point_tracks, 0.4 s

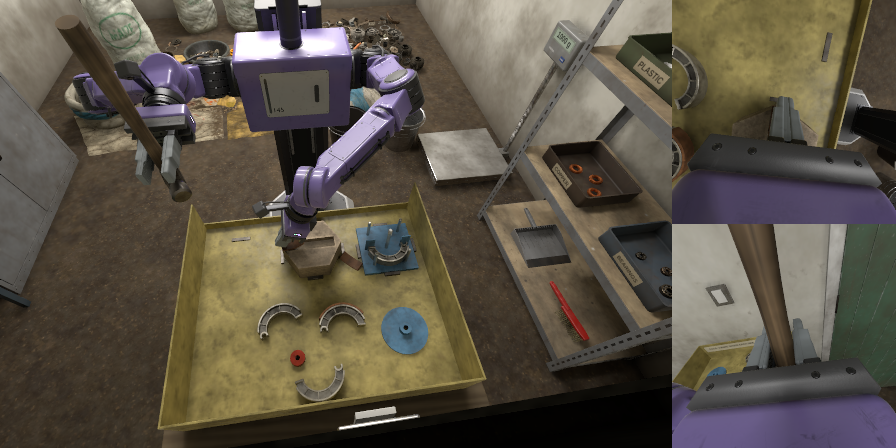R -283 -80 506, 13 89 -43, -99 11 -8, 26. L -132 42 785, -42 55 72, -13 -82 55, 0. Base. Camera 756, 0 -56 -83
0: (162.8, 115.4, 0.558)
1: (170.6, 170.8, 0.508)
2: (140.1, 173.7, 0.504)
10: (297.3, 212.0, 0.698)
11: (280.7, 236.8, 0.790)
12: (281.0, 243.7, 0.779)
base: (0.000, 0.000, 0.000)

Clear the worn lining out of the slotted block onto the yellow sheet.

0: (161.8, 115.4, 0.557)
1: (166.5, 171.3, 0.507)
2: (142.2, 173.6, 0.504)
10: (297.2, 212.7, 0.697)
11: (280.7, 236.5, 0.791)
12: (281.0, 245.3, 0.777)
base: (0.000, 0.000, -0.001)
